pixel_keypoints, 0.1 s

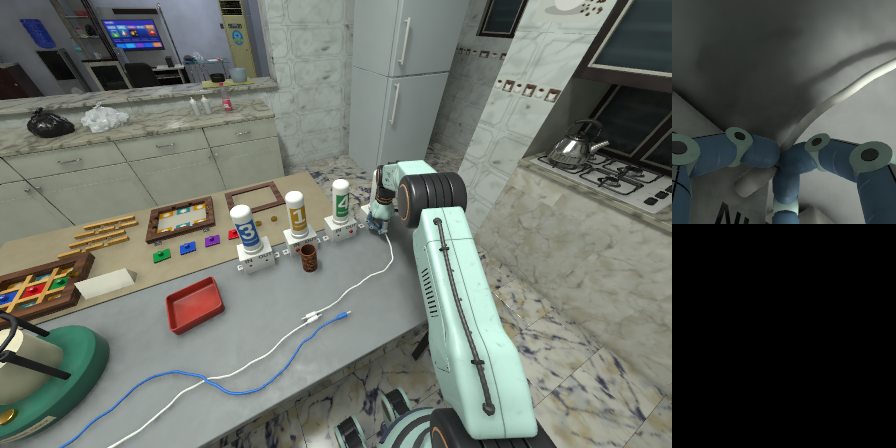R 176 24 922, 0 73 68, -73 46 -50, 1, tips 0 -12 133, 2 4 133, -7 6 132. Base. Camera 678, 0 -73 -68

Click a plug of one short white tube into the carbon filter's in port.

R545474496544504503538512491t500523480i472481464m525484470 B500500500
